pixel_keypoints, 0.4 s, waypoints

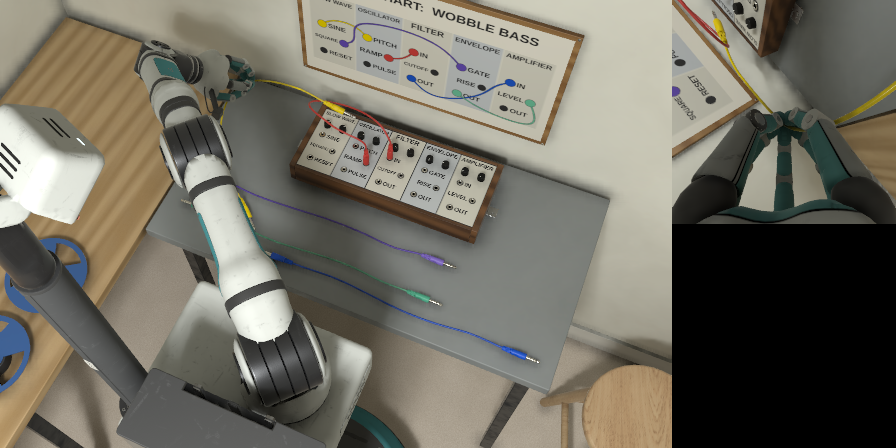R -201 -321 1761, 65 1 76, -64 -53 55, 3, tips 0 -9 147, 10 -3 146, 6 9 146, -5 8 145, -10 -3 146. Base. Camera 2347, -3 -48 -88

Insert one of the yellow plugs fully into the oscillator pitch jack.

R349279496392291498387286496t500507496i491503495m495492495r503495497l508503496 B500500500
